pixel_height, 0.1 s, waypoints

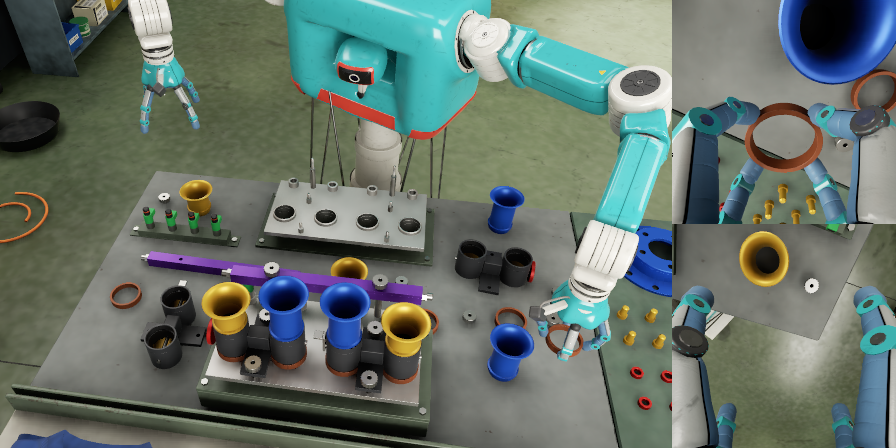R -349 696 1073, -1 100 0, -82 0 58, 126, tips 0 -73 123, 72 0 123, 0 72 123, -72 0 123. L 388 816 583, 0 100 0, -92 0 39, 53, tips 0 33 123, 33 0 123, 0 -33 123, -33 0 123. Base. Camera 916, 0 69 72, 100 0 0

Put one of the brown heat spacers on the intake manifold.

R170112220500501500500t500500500i500500500m500500500r500500500 L551316124501500500485t500487496i481500494m500519494r519500494 B499500500
